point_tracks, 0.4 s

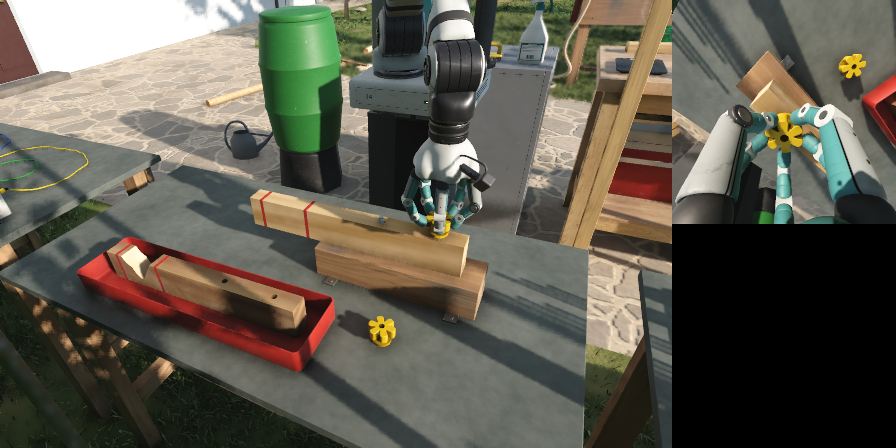R 182 -11 723, 6 83 56, -83 -27 49, 41, tips 0 -24 146, 25 -9 147, 18 25 146, -18 25 146, -26 -9 146. Base. Camera 584, -6 -83 -56
0: (445.2, 153.5, 0.656)
1: (456.2, 221.2, 0.709)
2: (423.2, 212.2, 0.738)
3: (0.000, -0.024, 0.146)
4: (0.025, -0.009, 0.147)
5: (0.018, 0.025, 0.146)
6: (-0.018, 0.025, 0.146)
7: (-0.026, -0.009, 0.146)
base: (0.000, 0.000, 0.000)

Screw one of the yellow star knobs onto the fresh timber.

0: (445.2, 154.0, 0.657)
1: (449.5, 226.5, 0.699)
2: (429.7, 208.3, 0.749)
3: (0.000, -0.025, 0.146)
4: (0.028, -0.009, 0.146)
5: (0.019, 0.026, 0.146)
6: (-0.019, 0.027, 0.146)
7: (-0.027, -0.009, 0.146)
